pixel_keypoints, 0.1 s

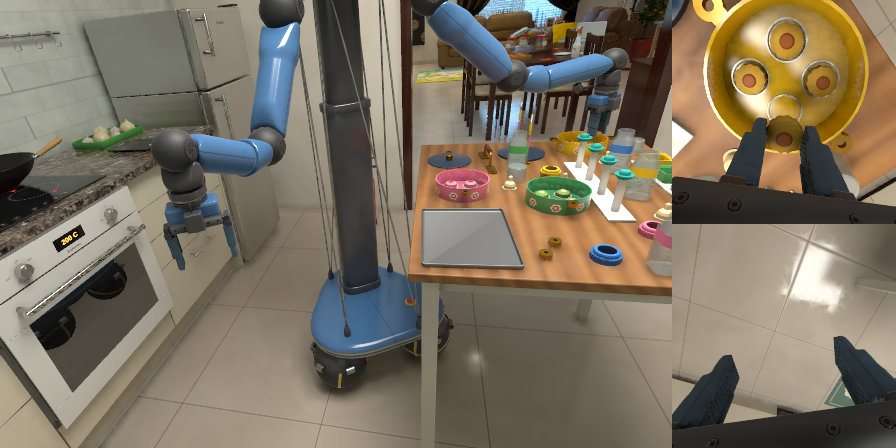R -262 64 786, 10 87 48, 94 -24 23, 94. L 892 -318 1315, 10 87 48, 92 -27 30, 34. Base. Camera 519, -10 -87 -48

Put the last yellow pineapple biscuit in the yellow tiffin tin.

R355467500 L766308502762361501753365503 B500500500
